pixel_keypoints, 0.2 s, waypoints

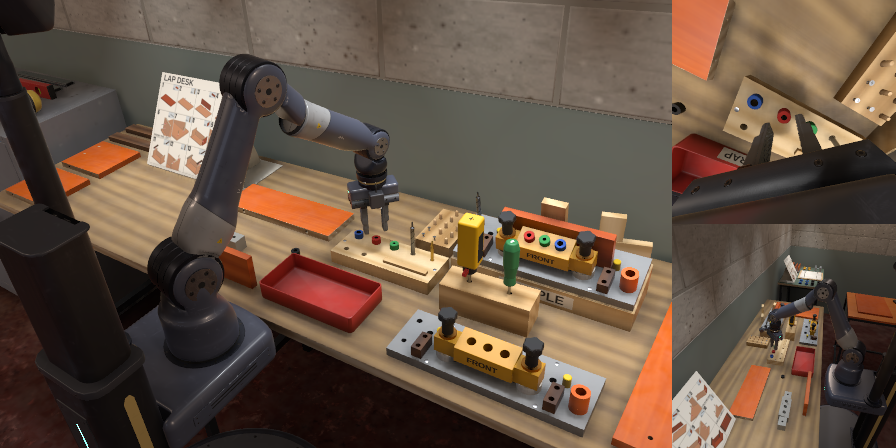R 94 6 1471, 9 83 55, 98 -18 11, 34. Base. Camera 899, -9 -83 -55

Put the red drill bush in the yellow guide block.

R535446507527514507549508507 B500500500
